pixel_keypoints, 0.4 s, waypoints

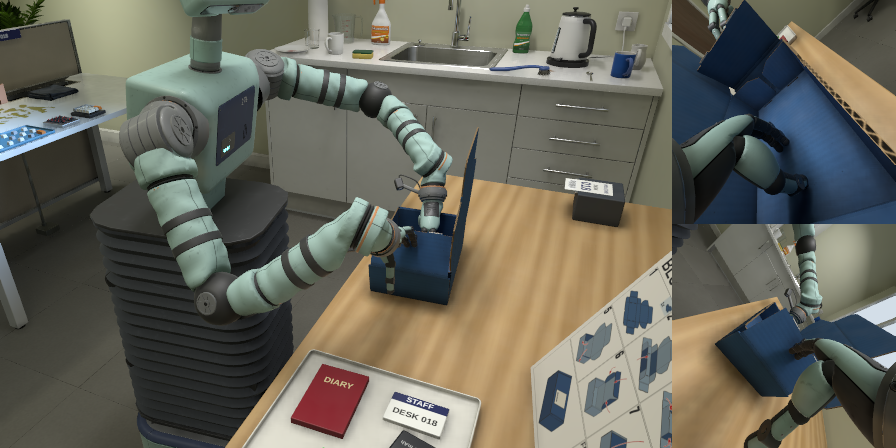R 120 80 985, 32 78 55, 37 -63 68, 81, tips 13 -22 97, 18 100 97, 3 102 98. L 207 61 1235, 1 88 47, 6 -47 88, 45, tips 13 -11 104, 18 -68 105, 3 -68 105. Base. Camera 658, -1 -88 -48

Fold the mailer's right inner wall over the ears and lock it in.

R547488502556593502572537502t500502501i500498501m500497502 L592471502587528505589553501t498500500i500501500m500497501 B500500500
